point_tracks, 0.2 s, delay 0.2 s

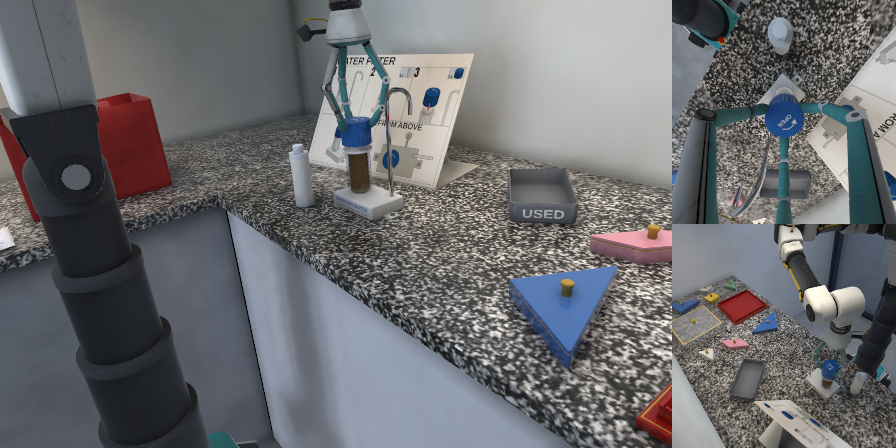R 38 -200 923, 10 91 41, 68 -36 63, 51, tips 0 -32 198, 28 17 199, -27 16 199. Base. Camera 377, -10 -91 -41
0: (348.8, 56.8, 0.874)
1: (342.0, 125.3, 0.901)
2: (365.9, 117.0, 0.946)
3: (0.000, -0.032, 0.198)
4: (0.028, 0.017, 0.199)
5: (-0.027, 0.016, 0.199)
base: (0.000, 0.000, 0.000)

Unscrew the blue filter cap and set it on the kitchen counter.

0: (348.2, 54.9, 0.872)
1: (349.2, 122.8, 0.897)
2: (357.4, 116.2, 0.946)
3: (0.000, -0.001, 0.189)
4: (-0.010, -0.009, 0.182)
5: (0.012, -0.005, 0.183)
